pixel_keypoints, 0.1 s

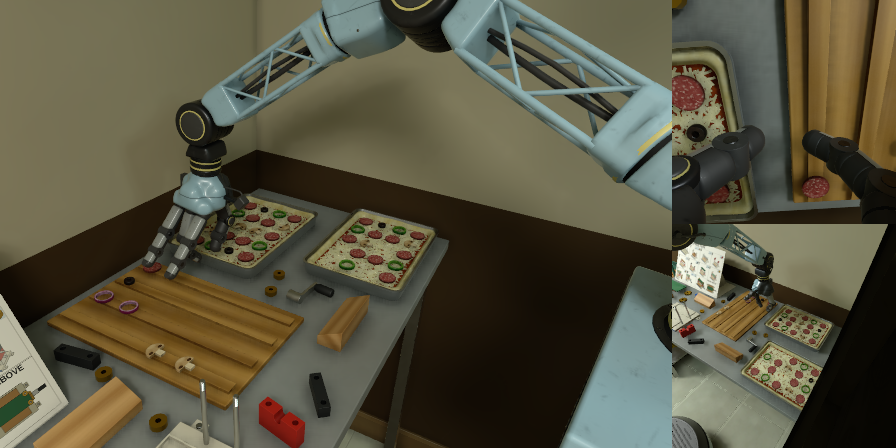R -277 51 1039, -12 88 46, -52 34 -78, 31, tips 0 -29 176, 30 122 160, 0 26 178, -30 123 159. Camera 1515, 8 -88 -46

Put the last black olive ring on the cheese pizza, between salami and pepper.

R341462486352531490331547484t500500500i500503497m500500500r500502498
